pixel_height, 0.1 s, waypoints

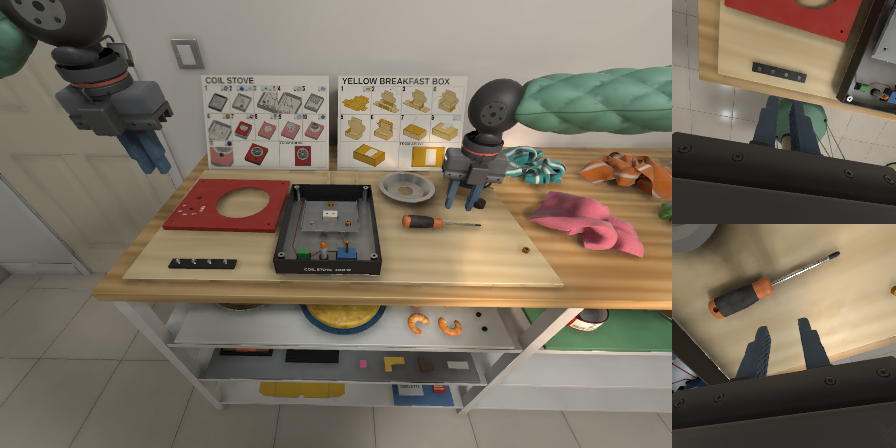R 277 361 483, -1 100 0, 98 1 -19, 33. L -292 212 388, 0 99 14, 100 0 -2, 15. Base. Camera 476, 0 66 75, 100 0 0

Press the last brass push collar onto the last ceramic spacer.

R476206115500500499500 L154164264500500500500 B500500500
